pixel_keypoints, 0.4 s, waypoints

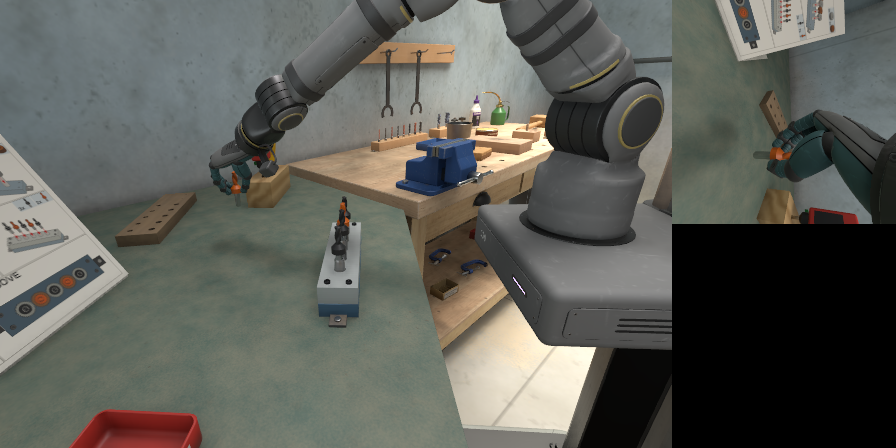R -194 -70 651, -4 60 80, -99 -11 4, 15, tips 12 24 104, 20 51 105, 5 52 106. Base. Camera 1167, -4 -92 -39

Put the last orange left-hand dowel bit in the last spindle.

R420375320442460348431458352t501508498i499496499m500496498 B500500500
